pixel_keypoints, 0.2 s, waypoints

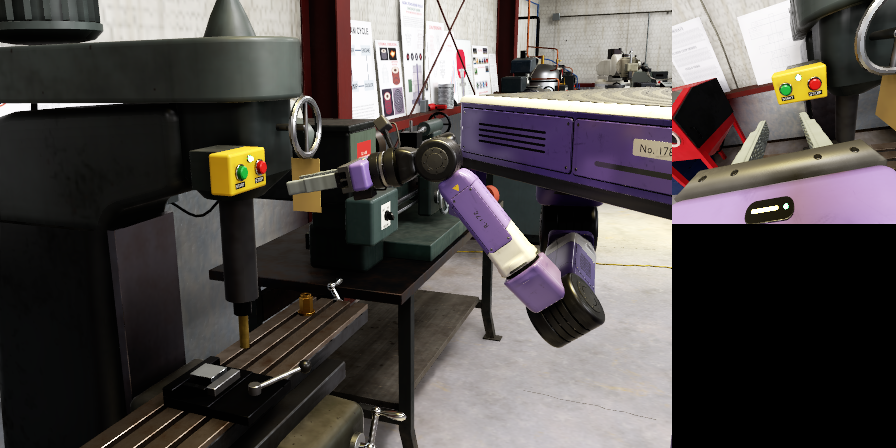R -65 -73 1241, -93 14 35, 31 -23 92, 54. Camera 720, -3 -97 -23

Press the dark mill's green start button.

R529426498458451487477436509
